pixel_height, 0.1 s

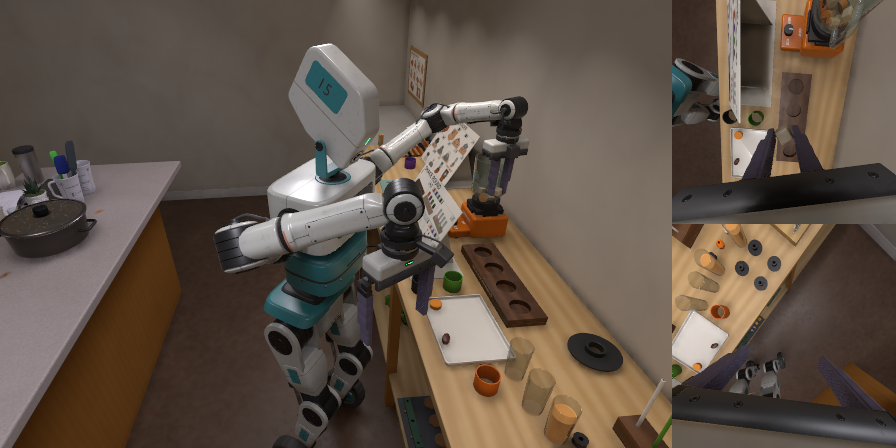R 100 572 588, 0 100 0, -83 0 -56, 128. L 496 598 1186, -1 100 -1, 95 1 30, 31. Base. Camera 932, -1 51 86, 100 2 0

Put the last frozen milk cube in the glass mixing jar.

R394320361 L501174372501500500496 B500500500
